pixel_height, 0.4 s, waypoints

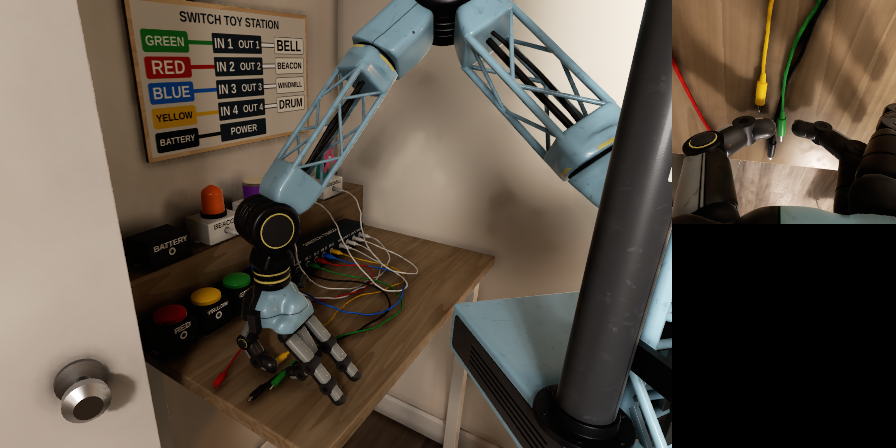R -94 513 620, 4 100 -2, 90 -5 -44, 19, tips 0 -22 158, 30 125 157, 0 20 160, -30 125 157. Base. Camera 528, 0 35 94, 100 0 0

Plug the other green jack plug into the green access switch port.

R282375007500500500499t500500500i500500500m500500500r500500500 B500500500
